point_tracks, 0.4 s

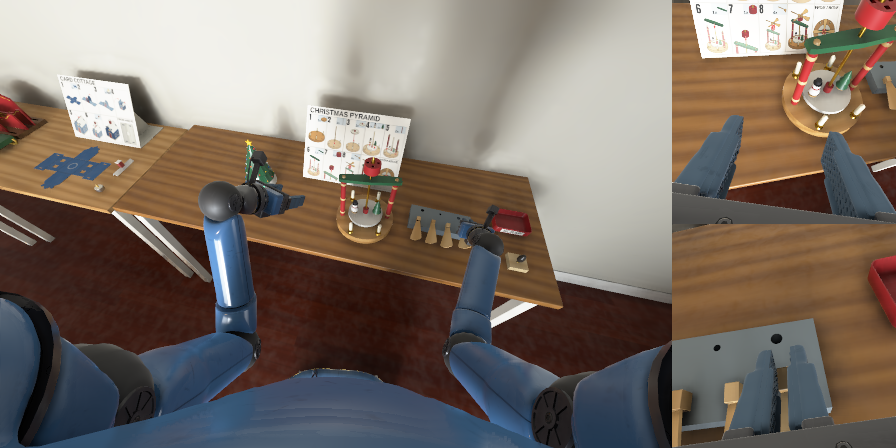R 475 -3 916, 22 -29 93, 96 22 -16, 13. L -126 -77 675, 41 -15 90, 85 43 -31, 65. Base. Head 3 54. Camera 826, 0 -58 -81
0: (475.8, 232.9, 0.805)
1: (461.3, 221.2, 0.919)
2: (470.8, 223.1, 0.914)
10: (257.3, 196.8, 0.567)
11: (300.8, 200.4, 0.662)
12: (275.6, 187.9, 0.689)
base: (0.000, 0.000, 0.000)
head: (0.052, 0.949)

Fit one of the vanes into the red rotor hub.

0: (477.0, 220.9, 0.754)
1: (455.1, 210.9, 0.869)
2: (460.9, 210.9, 0.869)
10: (257.1, 196.7, 0.567)
11: (300.6, 200.4, 0.662)
12: (275.4, 187.9, 0.688)
